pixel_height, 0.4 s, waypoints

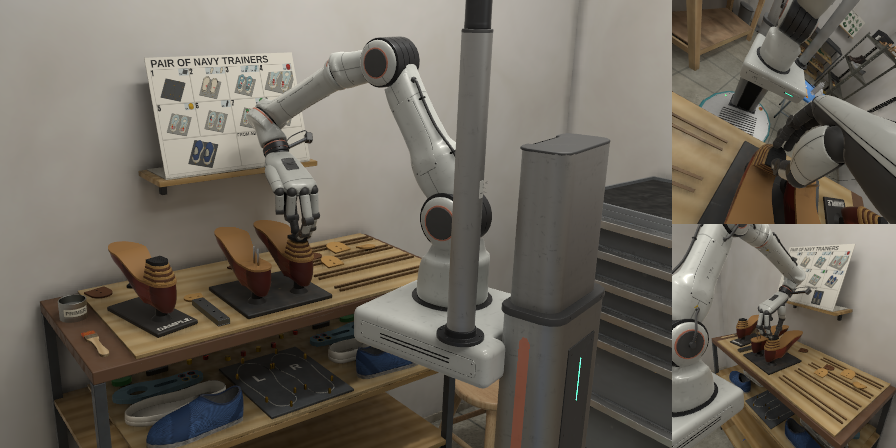R -87 533 1719, 0 100 1, 52 1 -86, 21, tips 20 43 176, 34 82 178, 9 89 177, -14 60 80, -31 59 72. Base. Camera 717, 0 29 96, 100 0 0

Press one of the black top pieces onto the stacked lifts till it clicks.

R299231180499503500485t502508498i499496499m500497499r500500500l501500500 B500500500
